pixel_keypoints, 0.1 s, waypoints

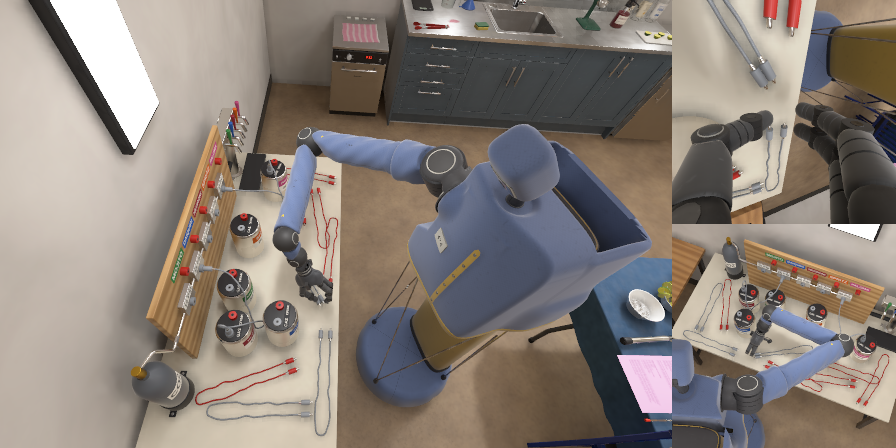R -64 305 1426, 30 70 64, 95 -18 -24, 28, tips 0 -26 176, 15 24 178, -15 25 178. Base. Camera 1460, 6 -57 -82

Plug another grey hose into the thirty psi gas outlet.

R483586516477609520490601538t500500500i500500500m500501500 B500500500
